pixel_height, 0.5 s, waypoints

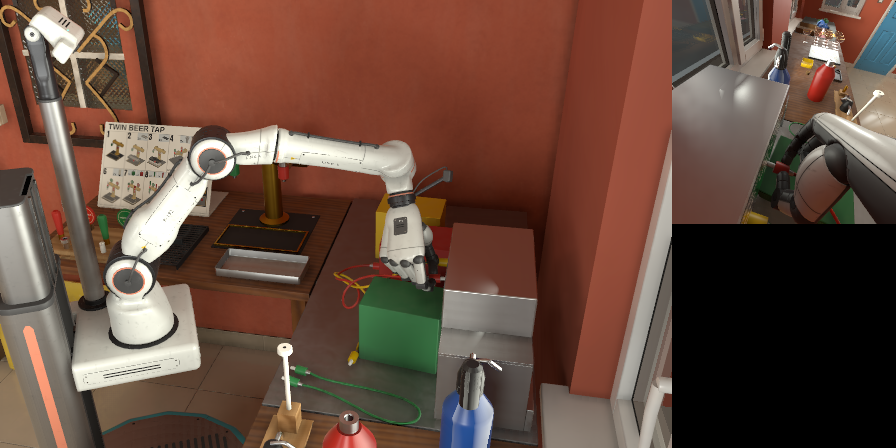R 209 874 1326, 42 91 9, -30 23 -93, 3, tips 24 49 153, 25 82 157, 9 64 89, -14 61 79, -32 60 72. Base. Camera 1072, -1 48 88, 100 2 0

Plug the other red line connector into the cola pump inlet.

R434280200500499500497t505531482i507470480m500500499r500500500l501500500 B500500500
